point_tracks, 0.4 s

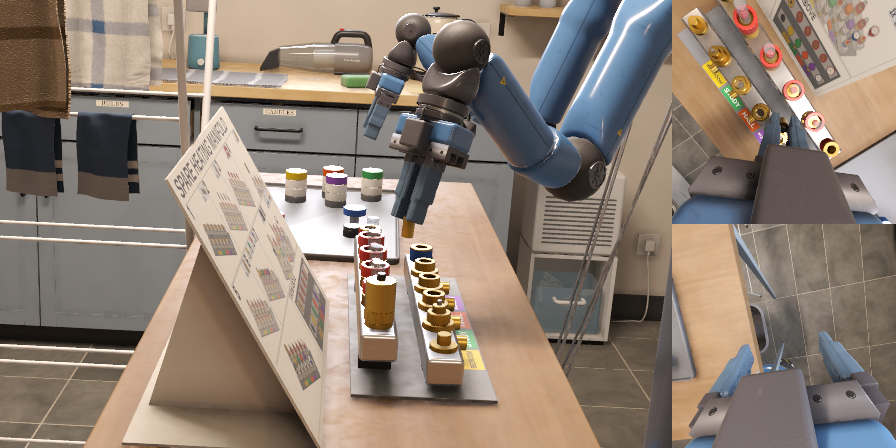R 75 -206 2210, -39 89 25, 2 -26 96, 94. L 96 -16 1342, -31 95 0, -71 -23 67, 14. Base. Camera 1338, 5 -96 -27
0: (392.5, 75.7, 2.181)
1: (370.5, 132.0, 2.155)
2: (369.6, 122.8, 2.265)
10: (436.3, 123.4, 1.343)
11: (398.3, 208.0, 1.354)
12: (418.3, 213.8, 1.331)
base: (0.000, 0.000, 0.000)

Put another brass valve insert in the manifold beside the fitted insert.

0: (392.4, 75.8, 2.181)
1: (370.5, 132.1, 2.156)
2: (369.6, 122.8, 2.266)
10: (451.2, 154.7, 1.265)
11: (422.1, 247.8, 1.276)
12: (435.5, 251.4, 1.263)
